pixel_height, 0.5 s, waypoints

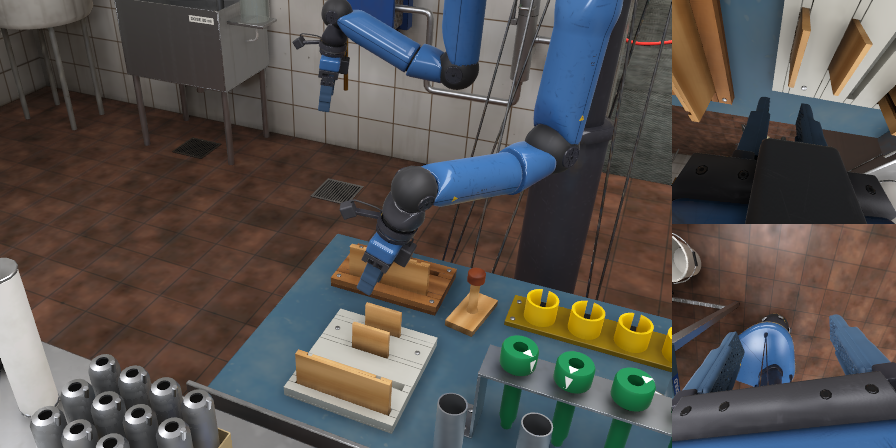R -30 687 1669, -13 99 4, 9 -3 100, 94. L 58 765 997, -29 94 15, -44 1 -90, 32. Base. Camera 891, 0 54 84, 100 1 0

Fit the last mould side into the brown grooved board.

R325097204 L341355111483500466500 B500500500
